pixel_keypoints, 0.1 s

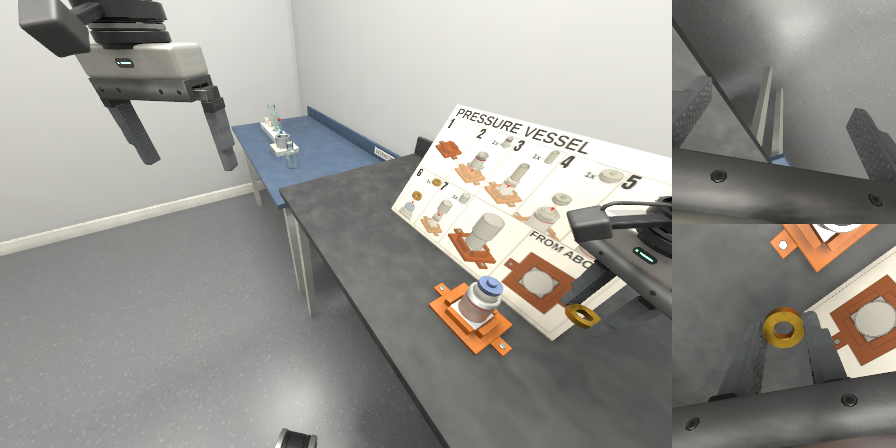R 318 111 282, 0 77 64, -3 -64 77, 31. L -202 -91 306, 0 76 65, -99 -10 12, 110. Base. Camera 395, 0 -76 -65

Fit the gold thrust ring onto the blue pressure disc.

R772486592707600616697580529 L301231499310394499396404499 B500500500
